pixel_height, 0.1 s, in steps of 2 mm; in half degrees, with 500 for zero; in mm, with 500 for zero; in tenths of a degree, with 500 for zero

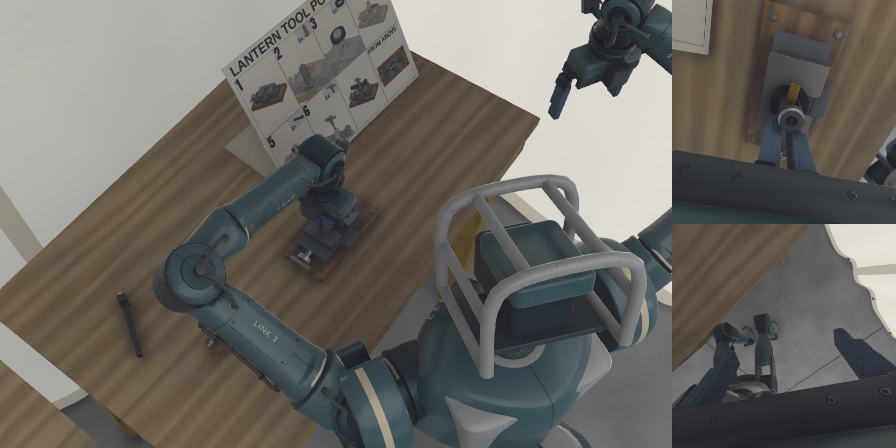R 423 953 814, 0 100 0, 91 0 42, 110. L -18 1162 695, 1 100 1, 81 0 -59, 8. Base. Camera 2096, 0 86 51, 100 0 0

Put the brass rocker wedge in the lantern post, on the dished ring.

R584098572 L323223467500500500514 B500500500
